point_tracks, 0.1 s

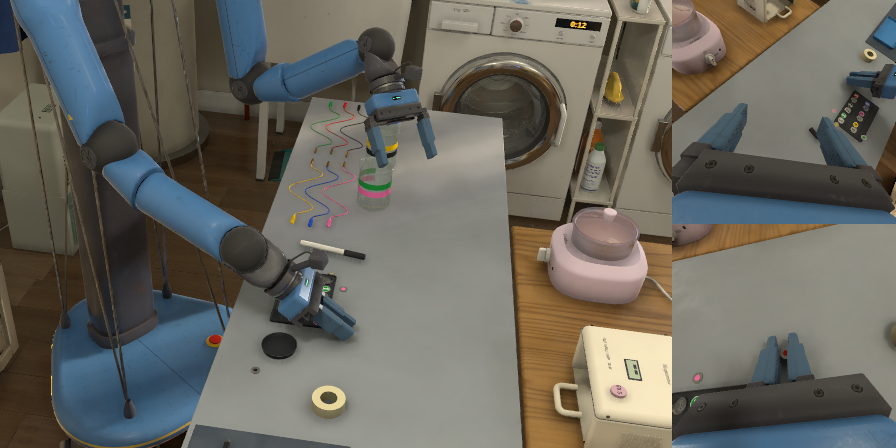R 15 176 1427, 74 60 30, -12 55 -83, 15. L 134 -130 1592, 26 96 -15, -91 19 -36, 94. Camera 967, 6 -83 -56
0: (290.5, 285.4, 1.391)
1: (344.9, 319.6, 1.441)
2: (342.8, 332.9, 1.412)
10: (389.0, 95.7, 1.610)
11: (379.0, 159.5, 1.571)
12: (431.9, 149.9, 1.613)

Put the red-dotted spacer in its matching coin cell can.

0: (285.3, 273.3, 1.392)
1: (339.8, 308.4, 1.441)
2: (337.7, 320.4, 1.414)
10: (388.9, 95.5, 1.610)
11: (378.9, 159.2, 1.572)
12: (431.8, 149.7, 1.613)
